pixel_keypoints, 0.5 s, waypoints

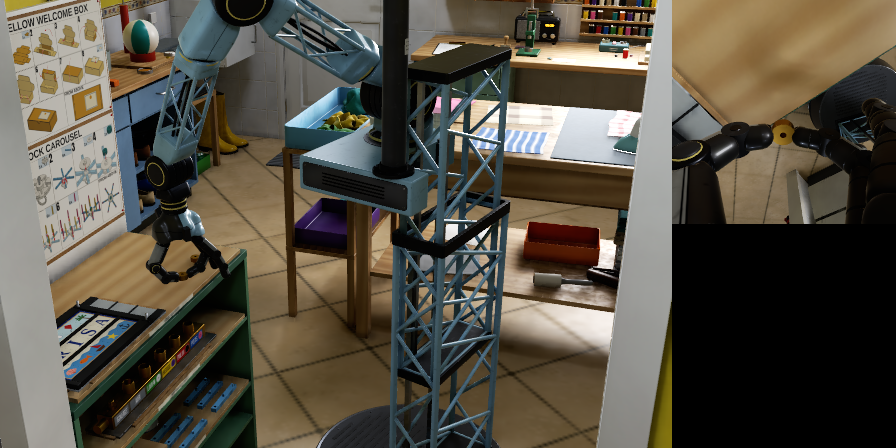R -362 127 2020, 4 91 42, 84 -26 48, 18, tips 0 -23 157, 30 95 176, 0 19 159, -30 95 176. Base. Camera 978, -1 -92 -40

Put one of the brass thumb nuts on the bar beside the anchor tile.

R317544444318618446327613444t500505498i500500500m500491496r500501500 B500500500
